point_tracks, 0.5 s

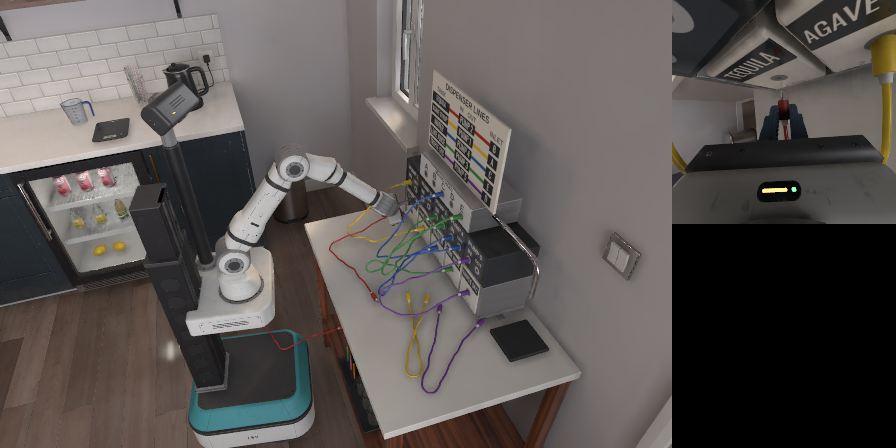R 249 -41 1859, 39 14 91, 25 94 -25, 14. Base. Camera 1997, -6 -78 -63
0: (390.0, 207.3, 1.749)
1: (397.4, 208.5, 1.863)
2: (399.8, 216.7, 1.854)
base: (0.000, 0.000, 0.000)

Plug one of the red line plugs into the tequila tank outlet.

0: (391.1, 207.0, 1.752)
1: (399.1, 209.8, 1.864)
2: (400.5, 214.6, 1.859)
